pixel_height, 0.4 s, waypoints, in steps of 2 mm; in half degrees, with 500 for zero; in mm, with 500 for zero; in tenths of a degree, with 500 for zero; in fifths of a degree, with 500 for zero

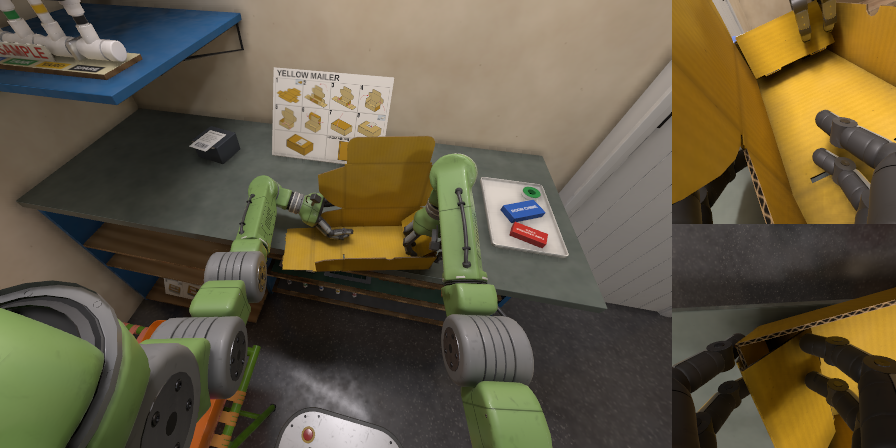R 227 602 415, 0 100 -1, -97 0 24, 40, tips 19 -36 147, 18 20 144, -18 26 146, -18 -28 146. L 40 621 528, 93 34 -14, -26 35 -90, 53, tips 18 33 147, 18 -36 146, -18 -33 147, -18 34 147. Base. Head 14 50. Camera 1461, 0 77 64, 100 0 0

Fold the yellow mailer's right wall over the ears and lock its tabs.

R420248430501500501499t499507499i500504501m500503501r500504499 L350224416500501500484t500500500i500510500m500500500r500510501 B500500500 E499500
